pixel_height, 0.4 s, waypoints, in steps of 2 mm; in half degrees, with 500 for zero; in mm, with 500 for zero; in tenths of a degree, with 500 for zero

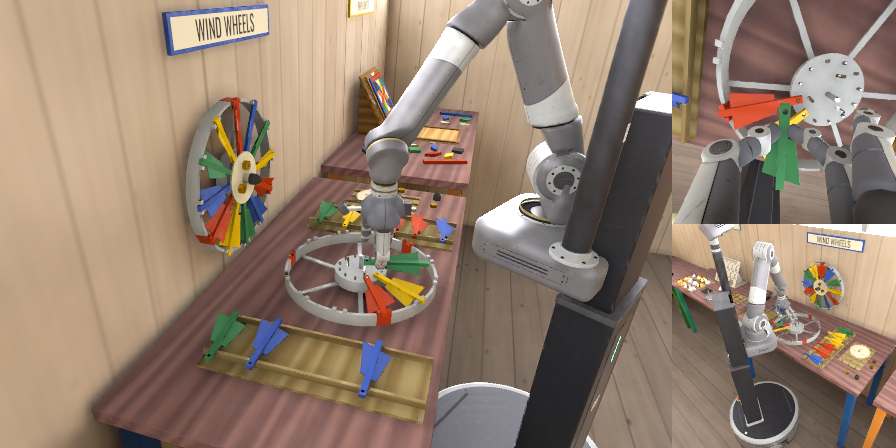R 120 592 980, 2 100 4, -1 -4 100, 7, tips 0 -17 175, 30 102 174, 0 14 178, -30 95 176. Base. Camera 1520, 1 46 89, 100 -2 0

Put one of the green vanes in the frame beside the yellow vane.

R393255450503531499493t500520490i500506496m500468482r500501499 B500500500
